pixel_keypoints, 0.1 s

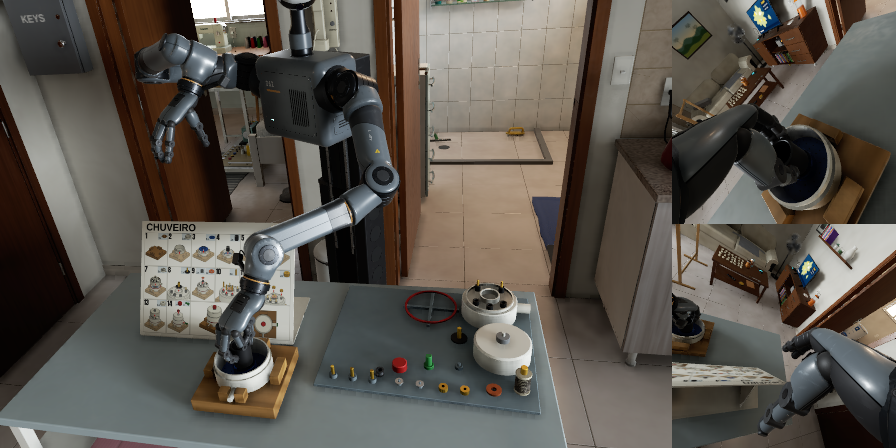R -372 -185 1288, 8 87 48, -66 41 -63, 96, tips 17 -13 122, 29 106 123, 6 107 125, -18 107 121. L -212 271 1143, 8 87 49, 59 -44 68, 36, tips 17 -20 124, 26 -71 125, 6 -72 124, -14 -43 56. Camera 1717, -8 -87 -48

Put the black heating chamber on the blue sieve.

R339317500 L394620503410676498397693507t502480496i499510498m500510497r500500500
